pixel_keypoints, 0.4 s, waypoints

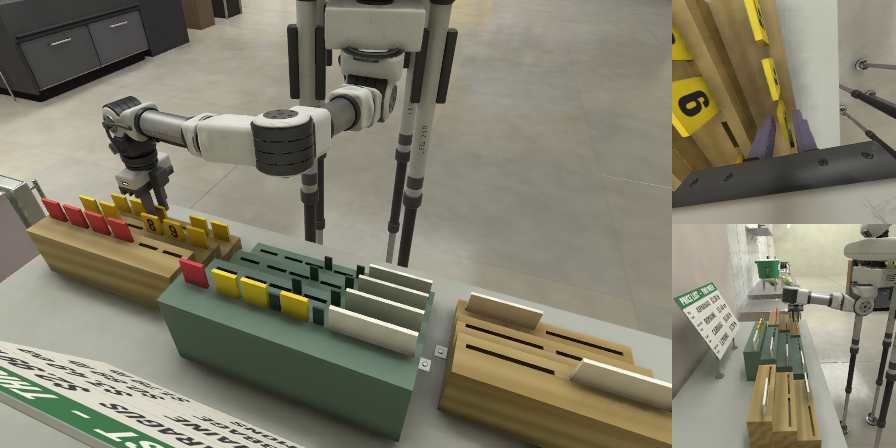R -405 -33 898, -2 77 64, 35 -59 72, 25. Base. Camera 623, 1 -77 -64

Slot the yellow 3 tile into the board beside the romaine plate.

R307409500320481510325474490 B500500500
